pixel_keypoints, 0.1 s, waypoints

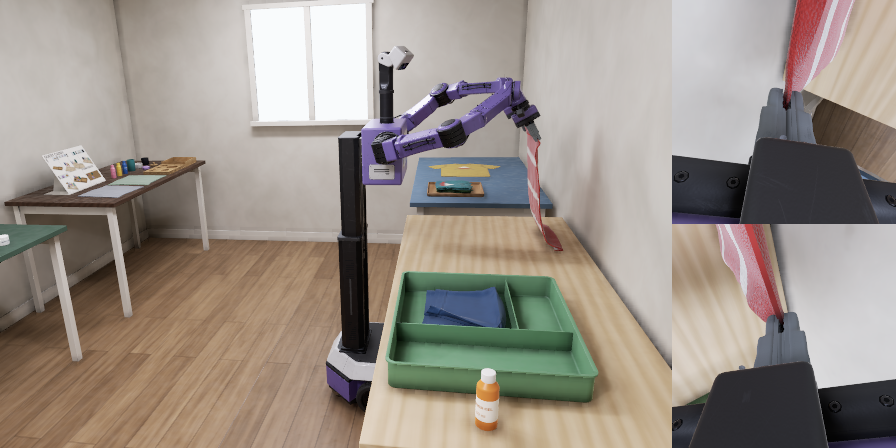R 794 -341 2162, 52 84 17, 84 -45 -31, 3. L 848 -431 2446, 52 84 16, -83 45 31, 4. Base. Camera 831, -4 -95 -30

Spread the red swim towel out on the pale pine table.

R677341506688382506690381508 L669329505678366506681365507 B500500500
